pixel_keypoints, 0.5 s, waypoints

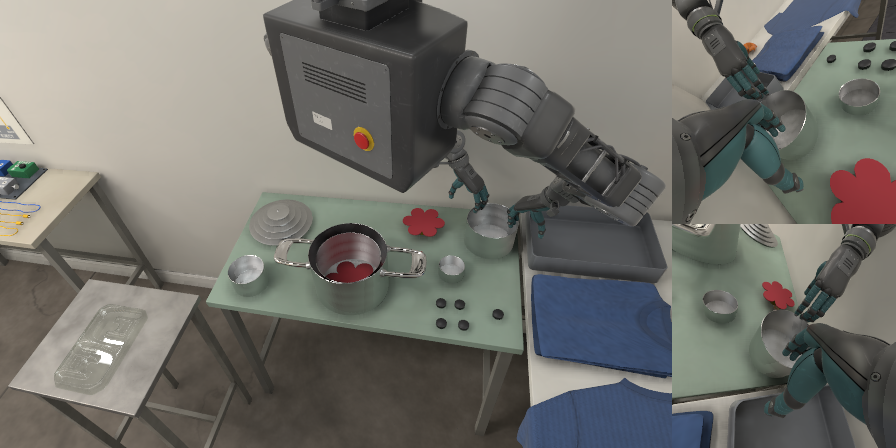R 580 15 1346, 21 75 63, -66 -36 66, 79, tips 15 0 124, 21 94 126, 4 94 125, -12 94 121. L 424 -72 1458, 1 64 77, -76 -49 42, 79, tips 15 0 125, 21 -93 125, 4 -94 125, -13 -95 122. Base. Camera 1171, -11 -70 -71

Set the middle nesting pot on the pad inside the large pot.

R689477517703533514671513518t500500500i500500500m500500500r500500500 L628440529610468525632487529t500500500m500500500r500500500 B500500500
